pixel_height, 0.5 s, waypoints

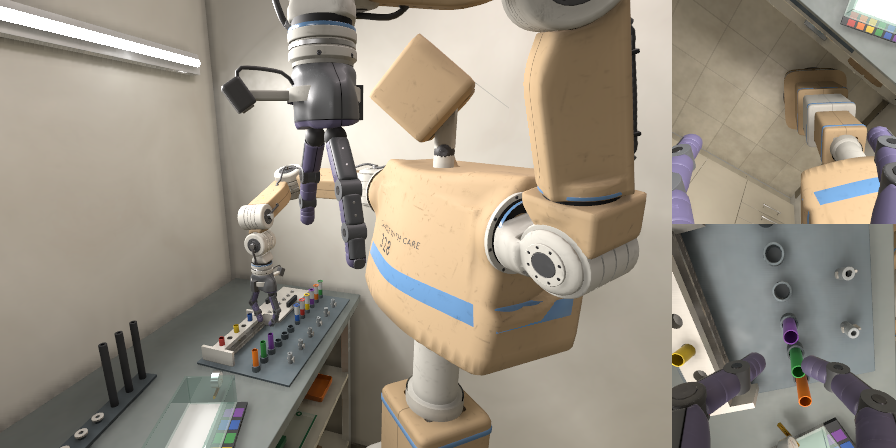R -212 525 925, 0 100 -1, 82 -1 -57, 28, tips 0 -23 146, 0 21 146. L -10 92 337, 0 100 0, -33 0 94, 126, tips 0 75 146, 0 -74 147. Base. Camera 646, 0 25 97, 100 1 0

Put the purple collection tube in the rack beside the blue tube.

R269327090500500499501t500500500i500500500 L325228554500500500500 B500500500
